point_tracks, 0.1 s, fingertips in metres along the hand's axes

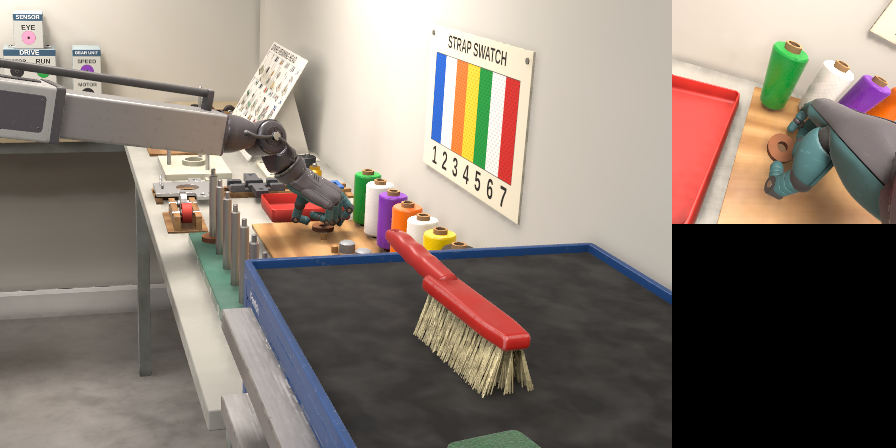R -27 3 1997, -1 84 55, 100 6 -7, 29, tips 16 15 107, 16 81 108, 6 36 87, -8 31 78, -18 32 70. Base. Camera 589, 4 -96 -28
0: (321.9, 172.9, 1.931)
1: (309.5, 223.7, 1.999)
2: (333.7, 225.1, 1.995)
3 thumb: (0.016, 0.015, 0.107)
4 index: (0.016, 0.081, 0.108)
5 middle: (0.006, 0.036, 0.087)
6 ring: (-0.008, 0.031, 0.078)
7 little: (-0.018, 0.032, 0.070)
base: (0.000, 0.000, 0.000)

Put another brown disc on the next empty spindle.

0: (321.8, 178.6, 1.934)
1: (309.5, 229.1, 2.002)
2: (333.6, 230.5, 1.999)
3 thumb: (0.016, 0.014, 0.107)
4 index: (0.016, 0.081, 0.107)
